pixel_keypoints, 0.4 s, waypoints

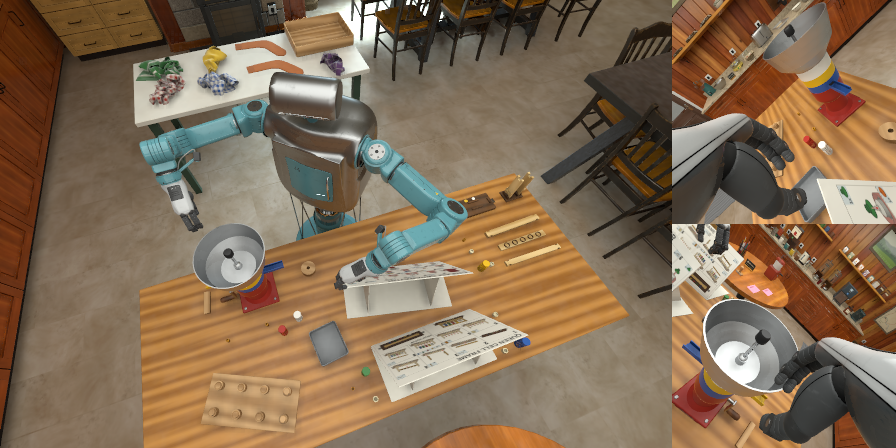R -429 -16 946, 1 52 86, 32 81 -49, 38, tips 15 20 124, 23 73 125, 7 73 125. L 48 174 932, 1 49 87, 94 -29 15, 34, tips 15 -22 124, 24 -71 126, 7 -71 125. Base. Camera 1233, -2 -49 -87

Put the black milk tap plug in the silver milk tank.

R326431546345458538346476544t500500500i500500500 L516562500524579501505589499t500501500i500499500
